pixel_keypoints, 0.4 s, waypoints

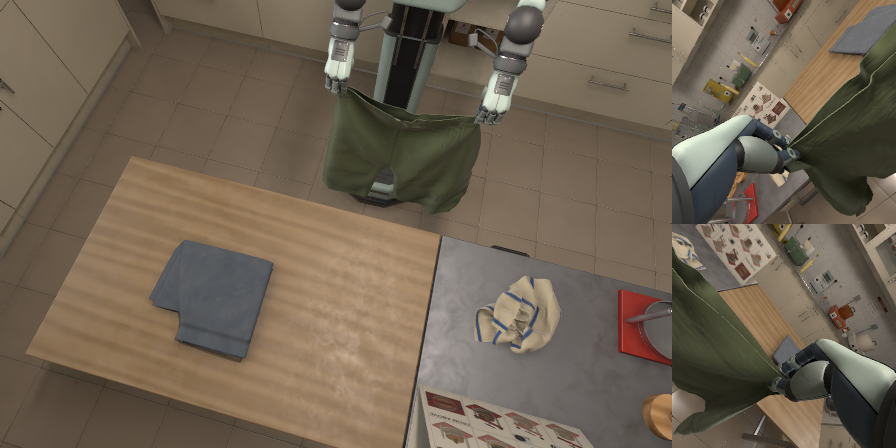R 14 -314 941, -3 37 93, -24 90 -37, 0, tips 13 32 105, 18 43 106, 3 41 106, -11 38 102. L 329 -239 917, -3 38 93, 23 -90 37, 0, tips 17 -38 104, 19 -46 107, 4 -32 101, -10 -38 102. Base. Camera 1142, 3 -38 -93

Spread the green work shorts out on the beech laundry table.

R507240500t507544469i496473484m503484489r500500500 L664288500643338500642348500t503462471i495532482m501505496r500499500
